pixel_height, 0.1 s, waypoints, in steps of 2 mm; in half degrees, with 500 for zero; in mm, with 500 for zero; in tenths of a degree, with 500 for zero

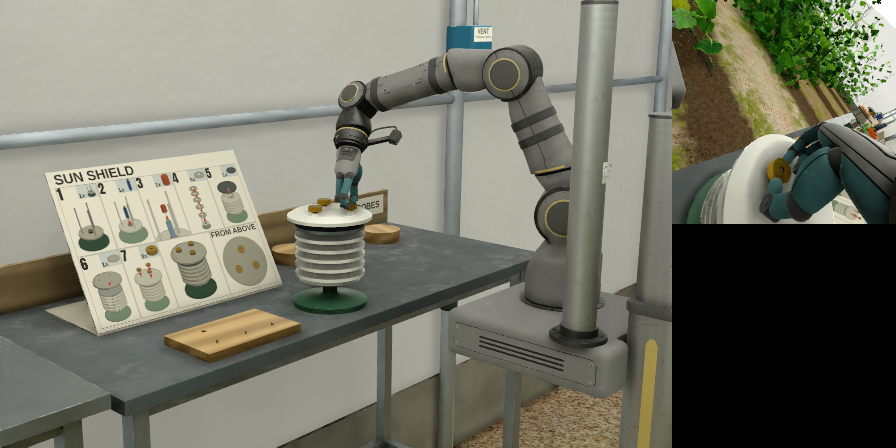R 24 328 1582, 0 100 1, -31 1 -95, 12, tips 15 21 91, 14 56 92, 6 36 63. Base. Camera 1355, 0 22 98, 100 0 0

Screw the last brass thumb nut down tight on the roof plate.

R348208513499480500501t499498500i500499500m500500499 B500499500
